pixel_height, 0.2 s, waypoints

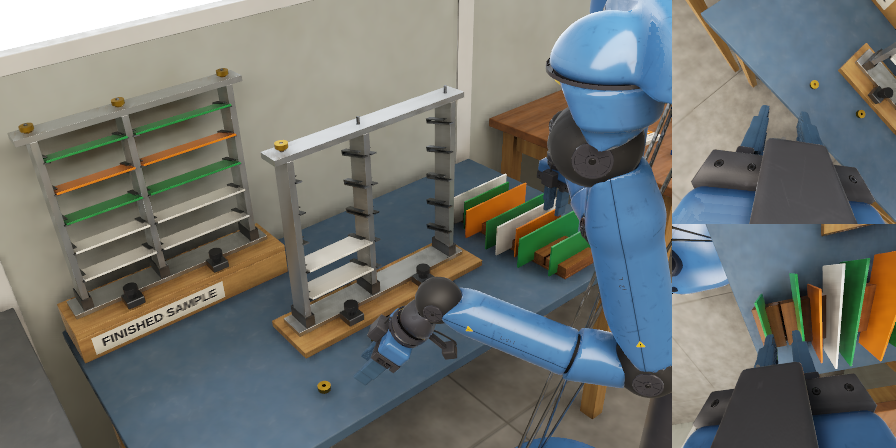R 478 897 1474, -3 100 4, -57 -5 82, 24. L -8 869 920, -54 81 22, 31 -6 95, 42. Base. Camera 1074, -4 52 85, 100 7 0

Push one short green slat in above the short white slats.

R573210161496500497500 L366365205 B500500500
